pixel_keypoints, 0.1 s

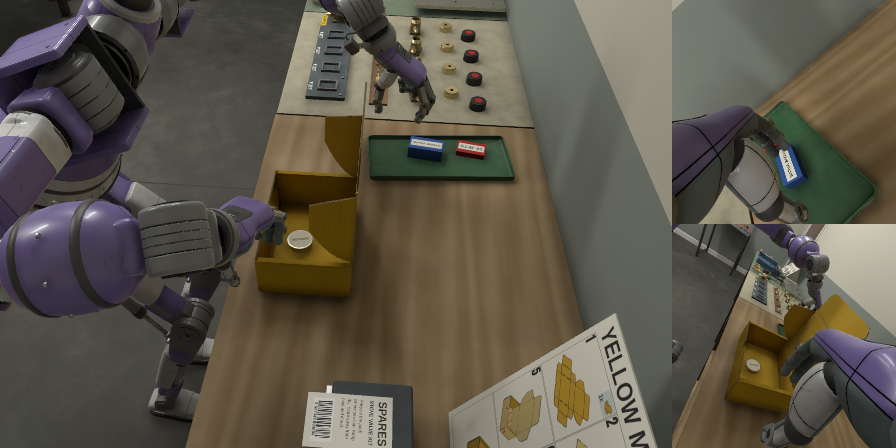R -121 43 816, 6 58 82, 39 -77 51, 62, tips 15 9 124, 21 86 125, 4 85 125, -13 86 121. L 126 -225 1193, -8 69 72, -98 -20 8, 65, tips 15 -7 124, 24 -86 125, 6 -87 125, -10 -40 66. Base. Camera 813, 1 -70 -71

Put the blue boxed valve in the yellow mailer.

R393467500396584498426509501t500500500m501501500r500500500 L593252512562327513607337507t499501500i500500500m500500500r500500500 B500500500
